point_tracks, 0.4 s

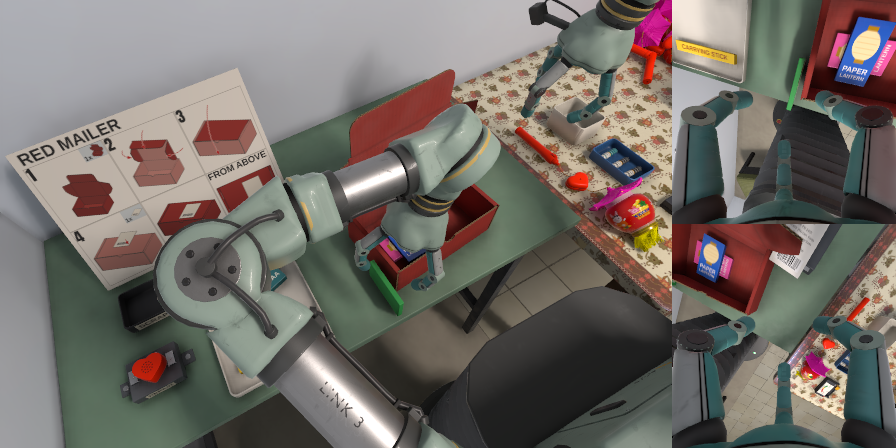R 351 -201 645, -13 49 86, 87 -36 34, 74, tips 0 -45 146, 39 23 146, -39 23 146. L 93 57 616, -15 59 79, 32 -73 60, 80, tips 0 48 147, 41 -24 147, -42 -24 146. Base. Camera 707, -8 -55 -83
0: (599.1, 35.6, 0.542)
1: (527.5, 108.8, 0.630)
2: (566.4, 94.0, 0.661)
3: (0.000, -0.045, 0.146)
4: (0.039, 0.023, 0.146)
5: (-0.039, 0.023, 0.146)
10: (418.3, 212.9, 0.520)
11: (400.9, 235.7, 0.646)
12: (386.5, 285.7, 0.585)
13: (0.000, 0.048, 0.147)
14: (0.041, -0.024, 0.147)
15: (-0.042, -0.024, 0.146)
base: (0.000, 0.000, 0.000)

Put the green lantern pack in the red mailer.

0: (598.9, 35.6, 0.542)
1: (527.3, 108.8, 0.630)
2: (566.5, 93.9, 0.661)
4: (0.039, 0.023, 0.147)
5: (-0.039, 0.023, 0.147)
10: (419.0, 248.6, 0.533)
11: (409.5, 269.1, 0.655)
12: (367.6, 301.9, 0.605)
14: (0.042, -0.024, 0.147)
